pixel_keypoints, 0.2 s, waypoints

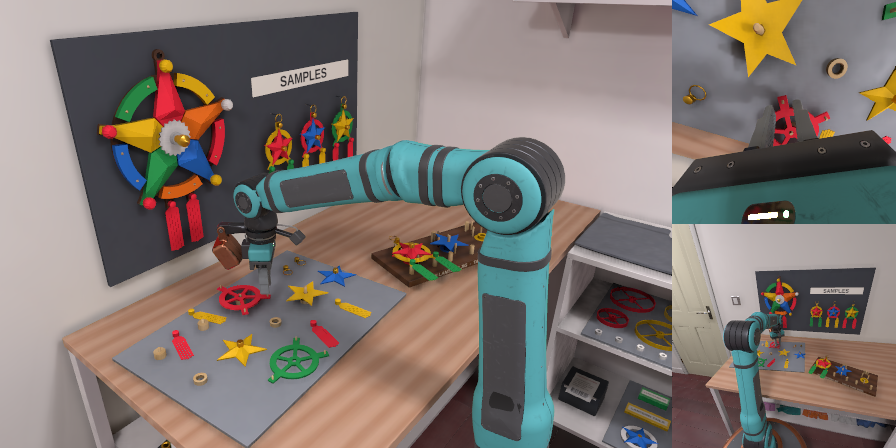R -164 141 1194, 1 90 44, 1 44 -90, 25. Camera 708, -1 -90 -44

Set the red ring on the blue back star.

R426526504
